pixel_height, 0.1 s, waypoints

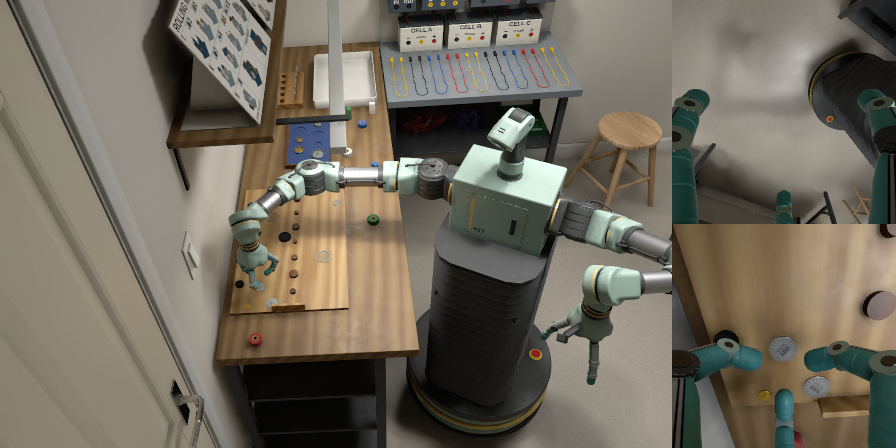R -328 1398 1181, 1 100 0, 83 0 -55, 41, tips 0 -30 132, 24 14 132, -24 14 132. L 497 1239 789, 0 100 0, -88 0 48, 142, tips 0 82 147, 71 -41 147, -71 -41 147. Base. Camera 1451, -5 71 71, 100 6 0

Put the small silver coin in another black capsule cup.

R257280041500503500491t500504499i495497498m506497498 L579347213 B501500501
